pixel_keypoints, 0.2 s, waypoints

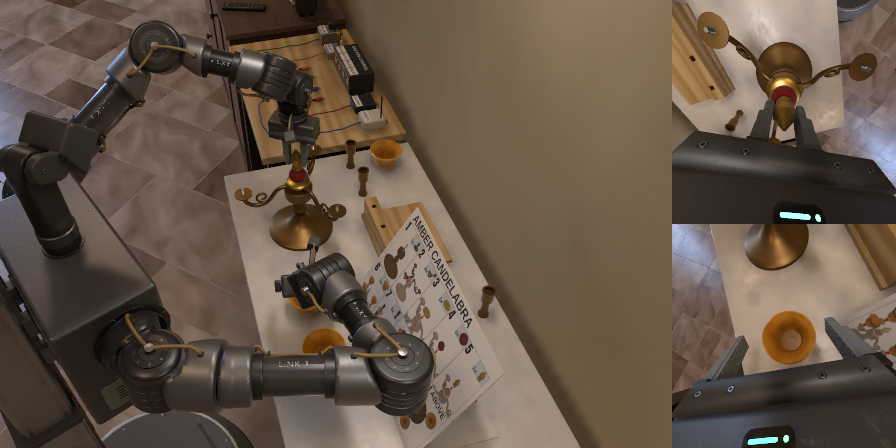R -67 132 1412, -9 7 99, 99 -10 9, 108. L -95 -154 1511, 1 70 72, -96 -19 20, 28. Base. Camera 1215, -1 -69 -72

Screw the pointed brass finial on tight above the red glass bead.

R472588500 L457343500447402499472406501 B500500500
